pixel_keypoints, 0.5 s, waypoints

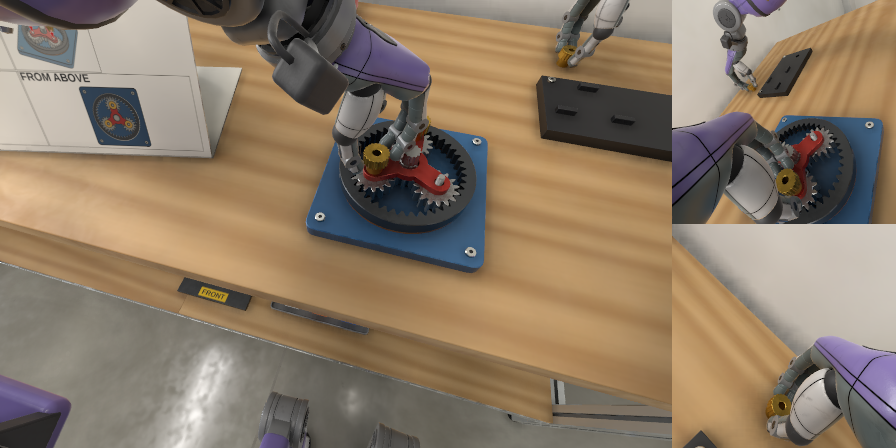R 372 -273 483, 0 51 86, 3 -86 51, 20, tips 16 29 124, 23 65 125, 6 63 125, -11 43 55. L 39 -72 314, 0 50 86, -84 47 -28, 29, tips 15 -25 124, 24 -69 125, 7 -69 125, -10 -41 59. Base. Head 15 60. Camera 304, 0 -50 -86

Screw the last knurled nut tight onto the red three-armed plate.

R798117499736247508731234493t500510497i499494498m500496498r501499501 L559210503543423479535365522t500500500i500500500m500501500r500501507 B499501500
